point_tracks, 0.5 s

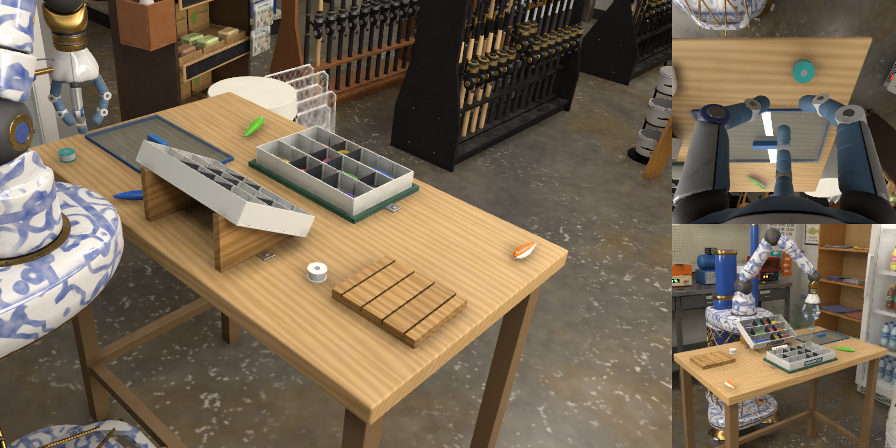R -499 -203 1311, -6 84 54, -27 -53 80, 39, tips 0 -27 146, 24 14 147, -24 13 147. Base. Camera 647, 6 -84 -53
0: (72.3, 60.9, 1.247)
1: (81.3, 126.3, 1.288)
2: (82.3, 114.1, 1.335)
3: (0.000, -0.027, 0.146)
4: (0.024, 0.014, 0.147)
5: (-0.024, 0.013, 0.147)
base: (0.000, 0.000, 0.000)

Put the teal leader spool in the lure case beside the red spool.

0: (53.4, 73.3, 1.259)
1: (62.5, 137.7, 1.300)
2: (64.1, 125.1, 1.347)
3: (0.000, -0.028, 0.147)
4: (0.024, 0.015, 0.147)
5: (-0.024, 0.013, 0.146)
